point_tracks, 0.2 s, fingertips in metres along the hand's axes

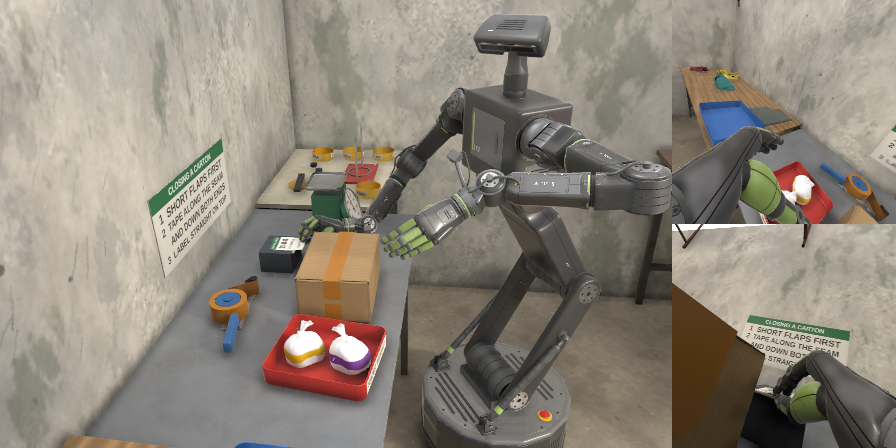R -100 54 1855, -75 64 -17, -59 -76 -28, 0, tips 15 44 123, 23 53 126, 6 59 124, -9 40 59, -21 39 53. L 143 22 1267, -66 40 64, 55 -33 77, 96, tips 15 13 123, 22 -106 124, 4 -106 125, -13 -107 122, -28 -105 102. Base. Camera 959, -5 -89 -45
0: (331.8, 216.0, 1.876)
1: (306.3, 241.8, 1.858)
2: (302.6, 237.2, 1.853)
3 thumb: (0.015, 0.044, 0.123)
4 index: (0.023, 0.053, 0.126)
5 middle: (0.006, 0.059, 0.124)
6 ring: (-0.009, 0.040, 0.059)
7 little: (-0.021, 0.039, 0.053)
10: (440.3, 210.6, 1.190)
11: (410.5, 224.2, 1.311)
12: (386.2, 241.8, 1.222)
13 thumb: (0.015, 0.013, 0.123)
14 index: (0.022, -0.106, 0.124)
15 middle: (0.004, -0.106, 0.125)
16 ring: (-0.013, -0.107, 0.122)
17 little: (-0.028, -0.105, 0.102)
base: (0.000, 0.000, 0.000)

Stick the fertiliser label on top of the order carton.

0: (333.9, 209.9, 1.865)
1: (308.4, 235.8, 1.848)
2: (304.6, 231.2, 1.842)
3 thumb: (0.017, 0.053, 0.119)
4 index: (0.022, 0.045, 0.122)
5 middle: (0.006, 0.057, 0.123)
6 ring: (-0.010, 0.040, 0.058)
7 little: (-0.021, 0.040, 0.052)
10: (440.7, 210.3, 1.190)
11: (410.8, 223.9, 1.311)
12: (386.6, 241.4, 1.223)
13 thumb: (0.015, 0.013, 0.122)
15 middle: (0.004, -0.106, 0.126)
16 ring: (-0.013, -0.106, 0.121)
